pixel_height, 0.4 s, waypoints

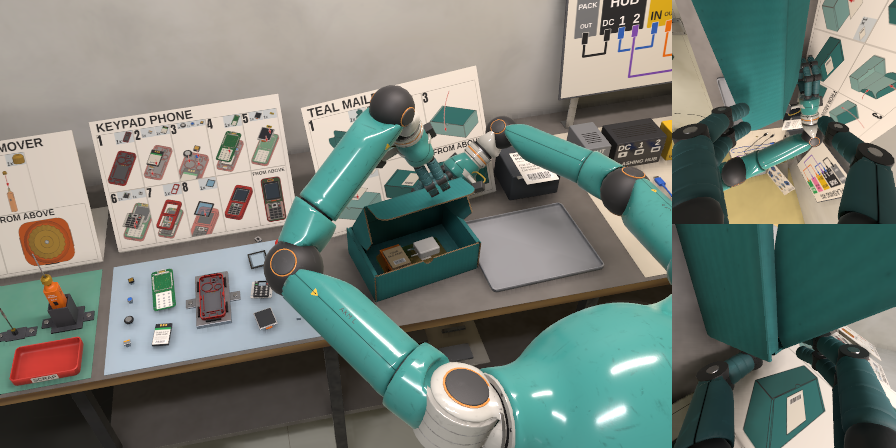R 131 1039 1128, -75 57 -34, -52 -82 -23, 25, tips 0 -21 145, 12 20 147, -12 21 147. L 123 822 996, 31 87 39, -32 -29 90, 75, tips 0 47 146, 12 -46 147, -12 -46 146. Base. Camera 1096, -4 69 72, 100 6 0

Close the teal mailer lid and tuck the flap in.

R423204058500500500500t500500500i500500500m500499500 L430163268468492508501t500500500m500501500 B500500500
